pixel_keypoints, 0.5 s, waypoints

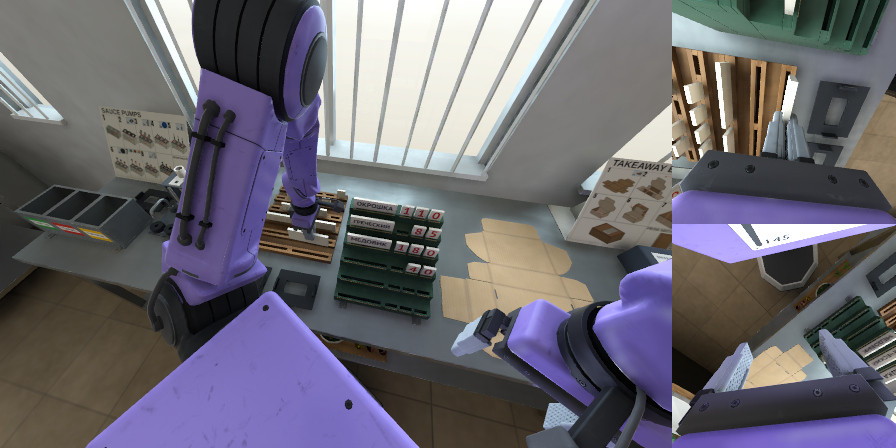R 197 178 259, 0 63 78, -73 -53 43, 94. L -80 32 691, 0 62 78, -25 76 -60, 7. Base. Head 43 51. Camera 694, 0 -63 -78

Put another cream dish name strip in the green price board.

R765706497725796499621673498 L479426311480483344486478331
